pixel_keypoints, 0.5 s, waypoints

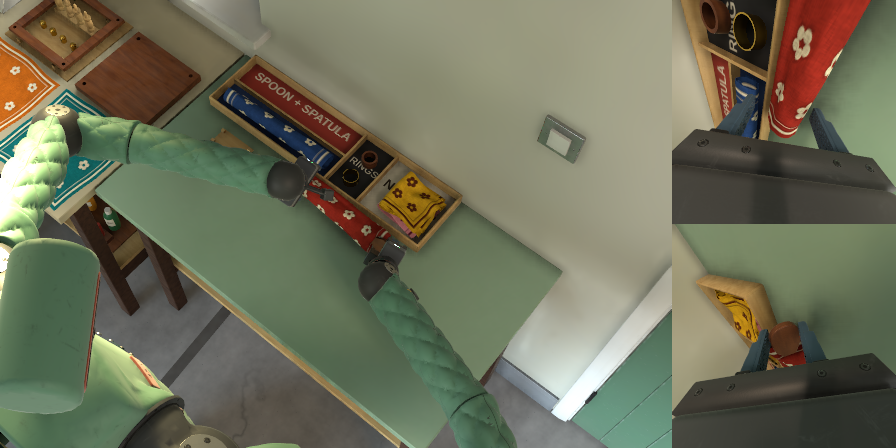R 122 65 1971, 16 -28 95, -47 82 32, 39. L -71 -100 2047, 19 -3 98, -55 82 13, 77. Base. Camera 1809, 0 -47 -88

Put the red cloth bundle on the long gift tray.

R546566500554535503549546497 L459438505460462504481416505 B500500500
